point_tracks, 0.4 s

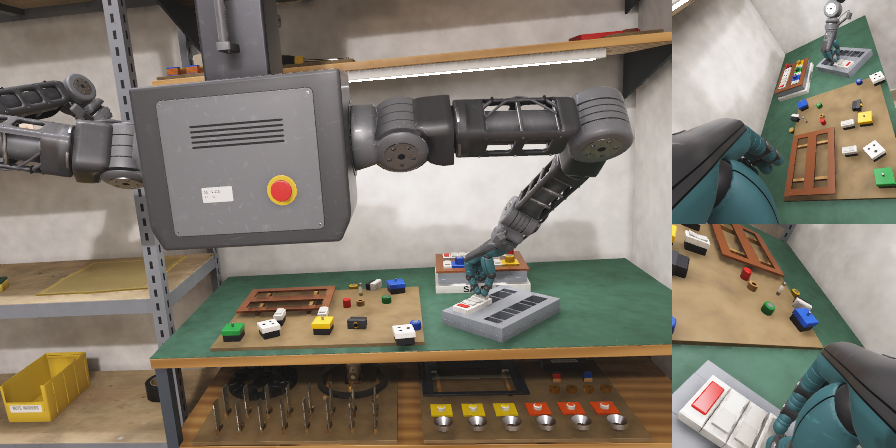R 356 163 1356, 9 97 21, -64 -11 76, 0, tips 16 36 123, 17 53 123, 7 43 74, -10 40 66. L -476 -117 1316, 8 97 22, -91 16 -38, 96, tips 15 12 123, 21 -106 124, 4 -106 125, -13 -107 122. Base. Camera 538, -8 -97 -21
0: (478.2, 242.3, 1.331)
1: (483.2, 290.4, 1.348)
2: (476.4, 288.7, 1.363)
3: (0.016, 0.036, 0.123)
4: (0.017, 0.053, 0.123)
5: (0.007, 0.043, 0.074)
6: (-0.010, 0.040, 0.066)
10: (127.5, 123.1, 1.290)
11: (109.5, 177.1, 1.294)
12: (160.5, 171.1, 1.338)
13: (0.015, 0.012, 0.123)
14: (0.021, -0.106, 0.124)
15: (0.004, -0.106, 0.125)
16: (-0.013, -0.107, 0.122)
base: (0.000, 0.000, 0.000)

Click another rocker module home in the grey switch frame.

0: (479.1, 254.0, 1.326)
1: (486.6, 302.8, 1.337)
2: (475.1, 300.0, 1.363)
3: (0.014, 0.027, 0.125)
4: (0.014, 0.068, 0.127)
10: (126.9, 123.1, 1.289)
11: (108.8, 177.1, 1.294)
12: (159.9, 171.2, 1.337)
